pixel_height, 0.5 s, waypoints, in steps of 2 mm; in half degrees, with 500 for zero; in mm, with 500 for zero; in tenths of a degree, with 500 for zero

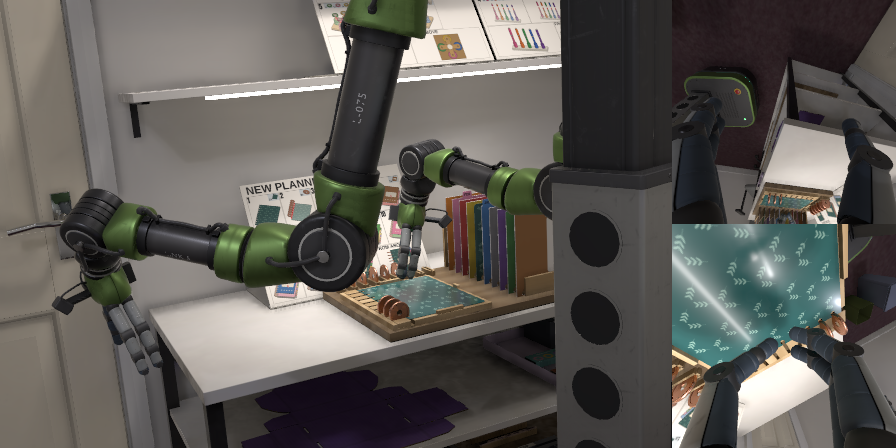R 109 421 1476, -20 93 -31, 9 -30 -95, 12, tips 0 -15 145, 12 14 146, -12 14 146. L -353 402 1087, 17 98 11, -56 0 83, 126, tips 0 75 145, 12 -74 147, -12 -74 147. Base. Camera 1295, -2 21 98, 100 8 0

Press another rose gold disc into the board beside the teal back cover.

R399259438512569495499t500500500i500500500m500500500 L132348446500500500500t500501500 B500500500
